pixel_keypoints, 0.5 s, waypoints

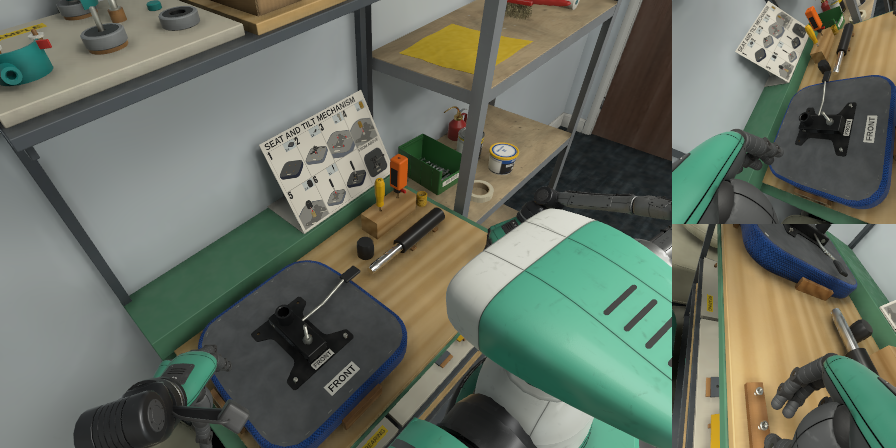R 459 104 1218, 8 73 68, -99 16 -5, 22, tips 15 28 124, 24 65 125, 7 65 125, -10 40 66, -21 39 60. L -176 260 629, 7 71 70, -2 70 -71, 96, tips 15 12 123, 21 -106 124, 4 -106 125, -13 -107 122, -28 -104 102. Base. Camera 1027, -8 -72 -69

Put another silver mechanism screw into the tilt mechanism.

R667522518667563517651568517t500500500m500500500r500500500l500500500 L354705500 B500500500
